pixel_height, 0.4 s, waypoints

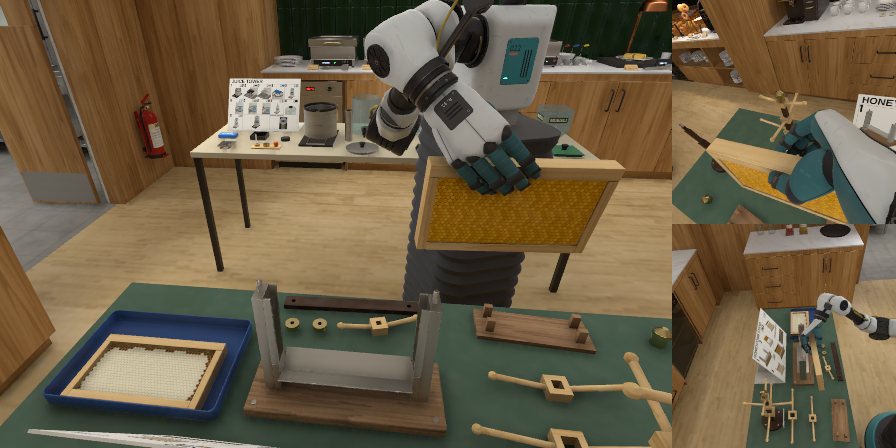R 235 187 461, 73 68 9, 2 11 -99, 19, tips 16 29 124, 21 63 125, 4 63 126, -12 60 122, -28 59 109. Base. Camera 599, -1 50 87, 100 2 0

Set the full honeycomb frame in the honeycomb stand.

R513170409501500499485t502533486i499481493m501489496r501495498l501498500 B524415462
